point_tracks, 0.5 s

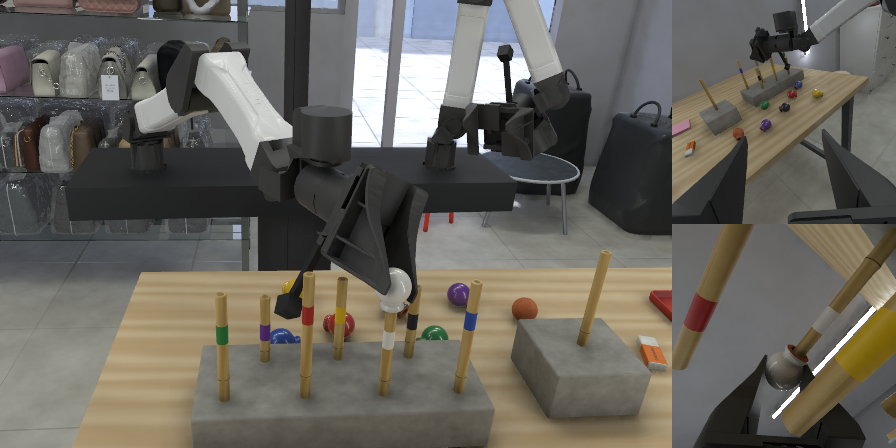R 54 60 545, 51 35 -79, 75 28 60, 33. L 266 -178 1032, -53 51 -68, -83 -16 53, 75. Camera 1252, 5 -91 -41
0: (329.2, 240.1, 0.640)
1: (373.2, 281.2, 0.529)
2: (412.3, 293.5, 0.561)
10: (508.3, 98.0, 1.114)
11: (460.3, 120.6, 1.058)
12: (512.3, 124.4, 1.007)

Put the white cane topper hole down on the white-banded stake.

0: (328.8, 253.9, 0.646)
1: (376.0, 299.9, 0.539)
2: (407.2, 308.9, 0.565)
